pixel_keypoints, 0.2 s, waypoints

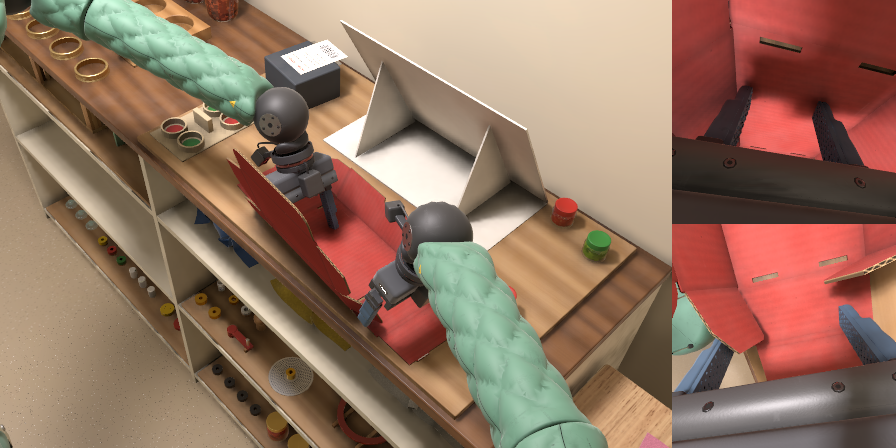R 88 115 1114, -20 48 85, 80 -43 43, 100. L -34 11 1245, 25 87 42, 80 -43 42, 60. Base. Camera 939, 1 -69 -72

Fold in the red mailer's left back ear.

R578540524528617524584565521 L461423508499502510459534508 B500500500
